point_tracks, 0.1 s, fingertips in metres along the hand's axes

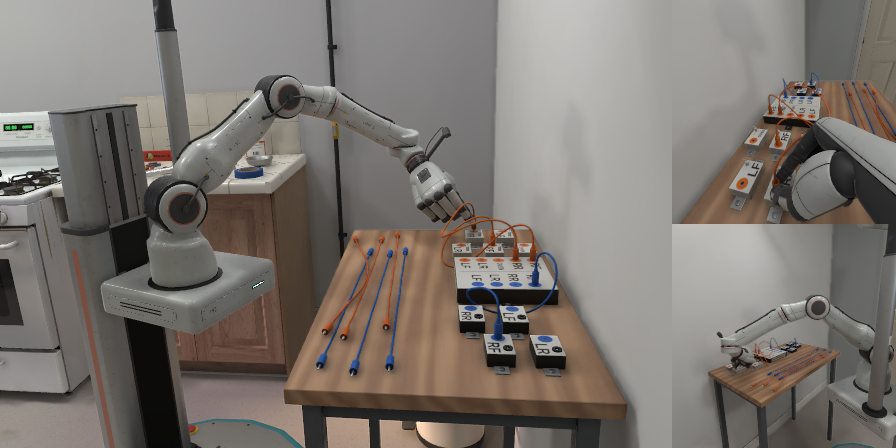R 354 -13 1507, 66 74 12, -16 30 -94, 0, tips 21 53 176, 23 80 178, 9 64 89, -15 61 79, -31 60 72. Base. Camera 1347, -6 -96 -28
0: (439.2, 184.3, 1.493)
1: (468.0, 216.9, 1.517)
2: (468.5, 219.1, 1.498)
3 thumb: (0.021, 0.053, 0.176)
4 index: (0.023, 0.080, 0.178)
5 middle: (0.009, 0.064, 0.089)
6 ring: (-0.015, 0.061, 0.079)
7 little: (-0.031, 0.060, 0.072)
base: (0.000, 0.000, 0.000)

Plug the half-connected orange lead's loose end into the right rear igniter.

0: (439.1, 187.4, 1.495)
1: (467.7, 220.1, 1.519)
2: (468.1, 222.4, 1.500)
3 thumb: (0.021, 0.067, 0.172)
4 index: (0.025, 0.066, 0.173)
5 middle: (0.010, 0.064, 0.089)
6 ring: (-0.014, 0.062, 0.079)
